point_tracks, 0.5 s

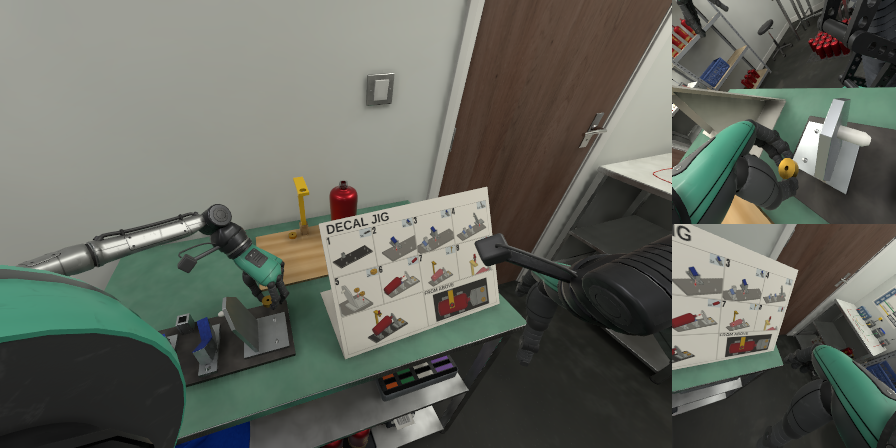R 273 139 385, 2 80 60, 50 -53 69, 96, tips 15 -12 123, 21 106 124, 4 106 125, -13 107 122, -28 104 102. L -159 178 626, 2 80 60, -93 -21 31, 20, tips 15 -28 124, 24 -64 125, 6 -63 125, -10 -42 56, -22 -42 51. Base. Head 30 34. Camera 584, -2 -80 -60
0: (565.2, 259.6, 0.313)
1: (523.9, 354.3, 0.345)
2: (524.4, 291.1, 0.425)
3: (0.015, -0.012, 0.123)
4: (0.021, 0.106, 0.124)
5: (0.004, 0.106, 0.125)
6: (-0.013, 0.107, 0.122)
7: (-0.028, 0.104, 0.102)
10: (257.5, 262.2, 0.554)
11: (260.1, 296.3, 0.632)
12: (274.7, 301.3, 0.620)
13: (0.015, -0.028, 0.124)
14: (0.024, -0.064, 0.125)
15: (0.006, -0.063, 0.125)
16: (-0.010, -0.042, 0.056)
17: (-0.022, -0.042, 0.051)
base: (0.000, 0.000, 0.000)
head: (0.519, 0.601)

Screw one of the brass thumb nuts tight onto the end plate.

0: (565.3, 259.6, 0.313)
1: (524.0, 354.3, 0.345)
2: (524.5, 291.1, 0.425)
10: (258.5, 269.2, 0.541)
11: (264.0, 303.8, 0.618)
12: (272.7, 308.2, 0.607)
13: (0.016, -0.039, 0.121)
14: (0.023, -0.058, 0.123)
15: (0.006, -0.057, 0.123)
16: (-0.010, -0.042, 0.057)
17: (-0.021, -0.042, 0.051)
